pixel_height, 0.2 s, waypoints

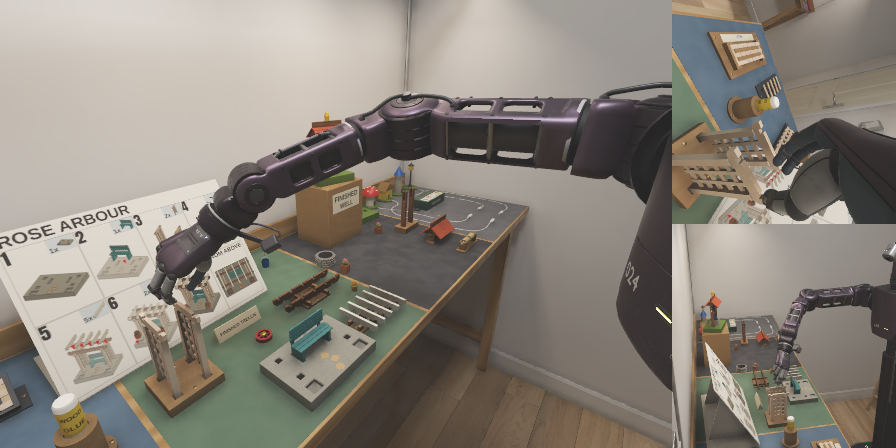R -252 294 460, -41 87 29, -62 -3 -78, 23, tips 12 21 104, 20 58 105, 6 57 106, -8 34 55, -18 32 50. Base. Camera 471, -1 38 93, 100 3 0

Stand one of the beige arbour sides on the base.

R180291175500500500500t500500500i500500500m500500500r500500500l500500499 B500500500
